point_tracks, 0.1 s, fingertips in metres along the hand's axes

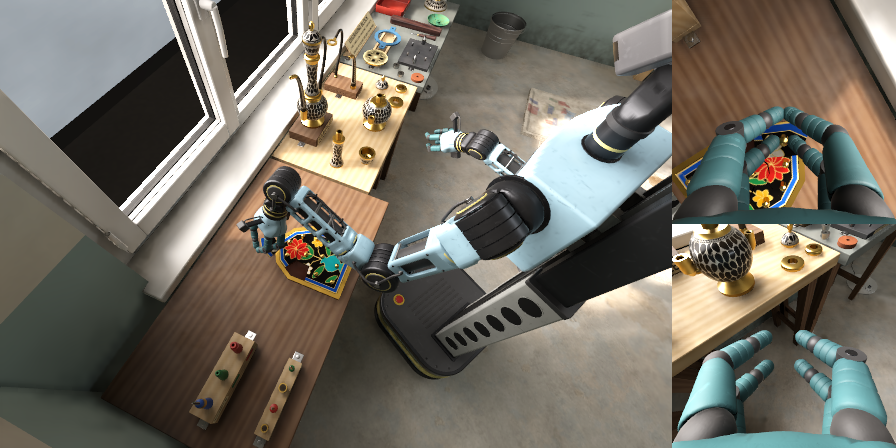R 344 -301 1117, -38 -32 87, 90 -34 27, 23, tips 19 -20 131, 19 20 131, -19 20 131, -19 -20 131. L -193 55 850, -35 63 70, -57 -73 38, 0, tips 19 6 130, 19 -7 130, -19 -12 132, -19 12 132. Base. Camera 869, 6 -49 -87
0: (456.8, 140.8, 1.013)
1: (427.4, 139.2, 1.111)
2: (437.5, 136.0, 1.123)
3 thumb: (0.019, -0.020, 0.131)
4 index: (0.019, 0.020, 0.131)
5 middle: (-0.019, 0.020, 0.131)
6 ring: (-0.019, -0.020, 0.131)
10: (272.3, 214.5, 0.766)
11: (261.2, 240.7, 0.853)
12: (264.8, 246.3, 0.846)
13 thumb: (0.019, 0.006, 0.130)
14 index: (0.019, -0.007, 0.130)
15 middle: (-0.019, -0.012, 0.132)
16 ring: (-0.019, 0.012, 0.132)
base: (0.000, 0.000, 0.000)

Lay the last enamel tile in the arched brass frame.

0: (456.4, 141.1, 1.011)
1: (427.0, 139.4, 1.109)
2: (437.2, 136.2, 1.121)
4 index: (0.019, 0.019, 0.131)
10: (271.3, 215.5, 0.766)
11: (260.5, 241.6, 0.853)
12: (264.1, 247.2, 0.846)
13 thumb: (0.019, 0.004, 0.129)
14 index: (0.019, -0.003, 0.129)
15 middle: (-0.019, -0.005, 0.129)
16 ring: (-0.019, 0.005, 0.130)
base: (0.000, 0.001, 0.000)
